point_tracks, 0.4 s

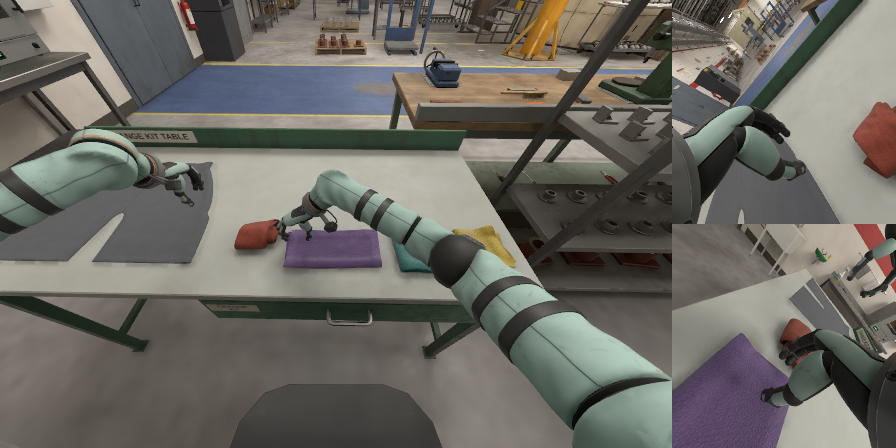R -109 37 625, -3 66 75, -100 -4 0, 47, tips 12 9 104, 17 69 105, 3 70 105. L -346 -73 548, 0 59 81, 0 81 -59, 39, tips 12 -13 104, 18 -65 105, 3 -65 105. Base. Head 0 42. Camera 752, 0 -65 -76
0: (290.8, 205.6, 0.535)
1: (308.0, 236.9, 0.626)
2: (283.8, 235.9, 0.625)
3: (0.012, 0.009, 0.104)
4: (0.017, 0.069, 0.105)
5: (0.003, 0.070, 0.105)
10: (162.9, 151.7, 0.451)
11: (188.8, 202.4, 0.530)
12: (197.8, 184.6, 0.565)
13: (0.012, -0.013, 0.104)
14: (0.018, -0.065, 0.105)
15: (0.003, -0.065, 0.105)
base: (0.000, 0.000, 0.000)
head: (0.001, 0.731)

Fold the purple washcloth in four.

0: (289.0, 206.7, 0.536)
1: (306.3, 237.5, 0.628)
2: (282.0, 237.0, 0.626)
3: (0.012, 0.010, 0.104)
4: (0.017, 0.068, 0.105)
5: (0.003, 0.069, 0.105)
10: (163.0, 151.6, 0.450)
11: (188.9, 202.4, 0.530)
12: (198.0, 184.6, 0.565)
head: (-0.002, 0.731)
